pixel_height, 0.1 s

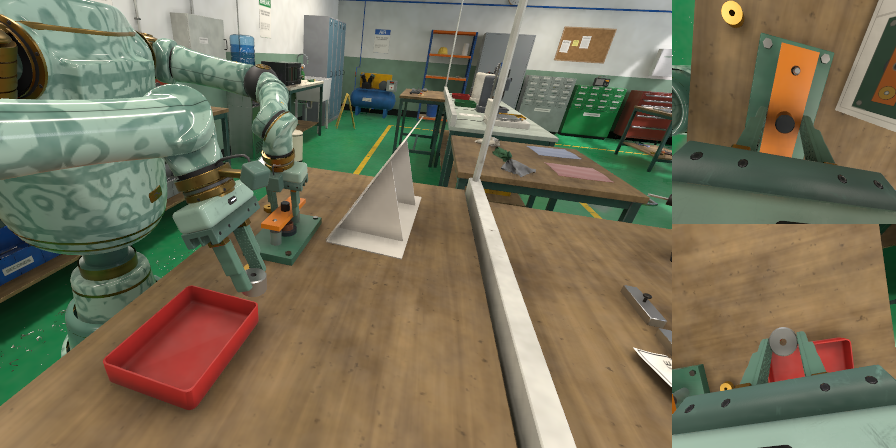R -103 282 386, 37 92 -10, -24 -1 -97, 34. L -101 340 734, 6 97 23, 97 1 -26, 44. Base. Camera 425, 3 46 89, 100 -6 0

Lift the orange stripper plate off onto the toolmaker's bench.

R248272143500500500466 L282197110500500500490 B500500500
